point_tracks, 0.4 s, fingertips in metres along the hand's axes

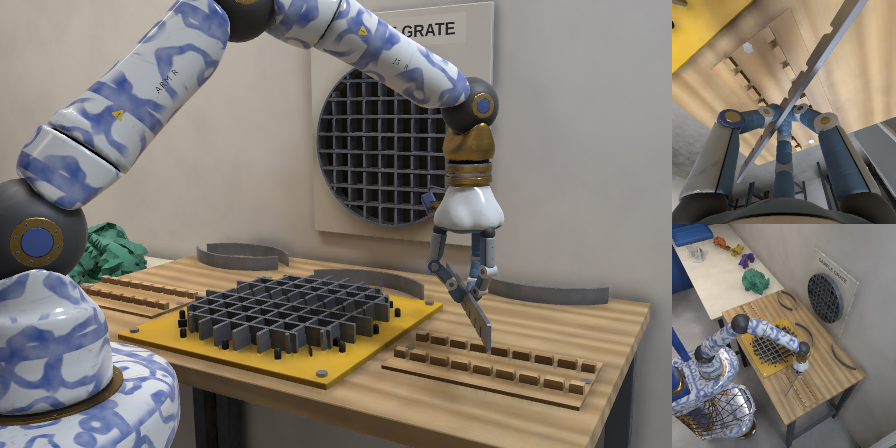R 180 94 903, 3 99 17, 100 -2 -4, 0, tips 0 -12 145, 5 3 145, -4 3 145. Base. Camera 354, -2 -98 -18
0: (467.9, 204.9, 0.883)
1: (460.0, 292.2, 0.904)
2: (474.7, 291.9, 0.903)
3 thumb: (0.000, -0.012, 0.145)
4 index: (0.005, 0.003, 0.145)
5 middle: (-0.004, 0.003, 0.145)
base: (0.000, 0.000, 0.000)

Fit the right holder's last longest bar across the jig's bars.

0: (395.9, 198.2, 0.950)
1: (378.6, 281.4, 0.961)
2: (412.6, 277.6, 0.980)
3 thumb: (0.000, 0.014, 0.127)
4 index: (-0.027, -0.016, 0.113)
5 middle: (0.027, -0.015, 0.113)
base: (0.000, 0.000, -0.001)
